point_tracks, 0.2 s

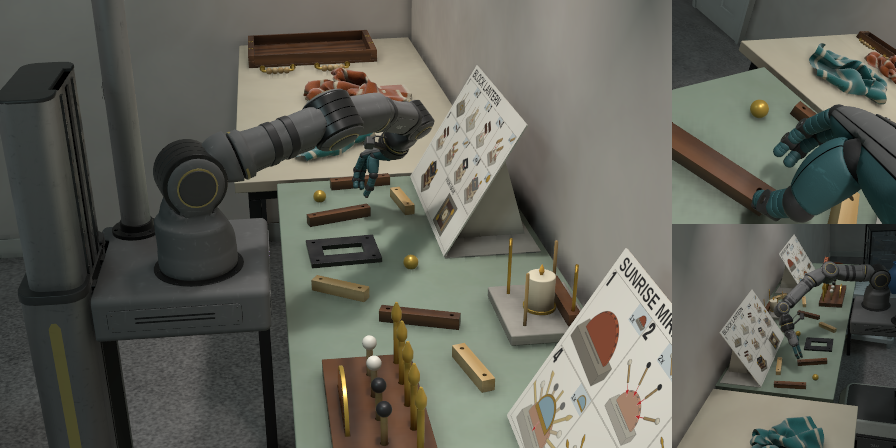R 57 -76 2009, -27 91 31, -34 -39 86, 34, tips 12 16 104, 18 63 105, 3 63 105. Base. Camera 836, -3 -91 -42
0: (377.4, 133.8, 1.973)
1: (366.4, 191.6, 1.986)
2: (357.0, 182.6, 2.033)
3: (0.012, 0.016, 0.104)
4: (0.018, 0.063, 0.105)
5: (0.003, 0.063, 0.105)
base: (0.000, 0.000, 0.000)

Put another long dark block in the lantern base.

0: (377.6, 133.7, 1.973)
1: (366.6, 191.5, 1.986)
2: (357.2, 182.5, 2.033)
3: (0.013, 0.016, 0.104)
